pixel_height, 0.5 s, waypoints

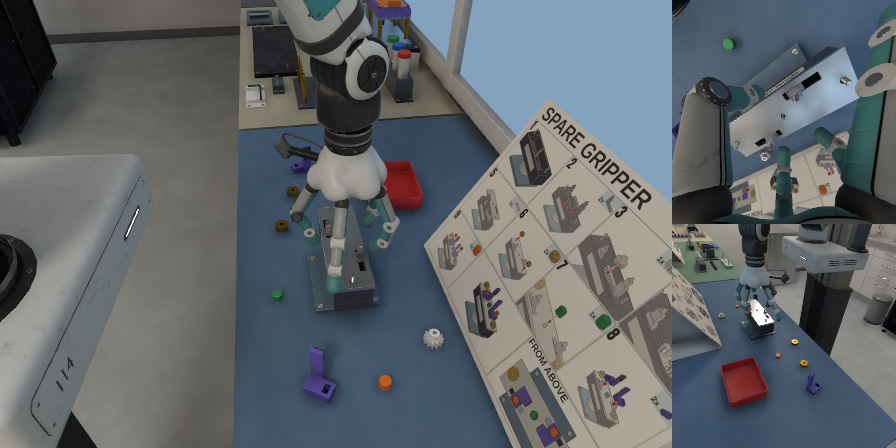R 15 446 514, 0 100 0, 99 0 16, 76, tips 0 -46 146, 112 -37 130, 27 37 146, -27 37 147, -110 -36 131. Camera 548, 0 64 77, 100 0 0

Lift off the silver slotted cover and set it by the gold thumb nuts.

R345240088500500500497t500503500i501500499m499498500r501498500l497499496
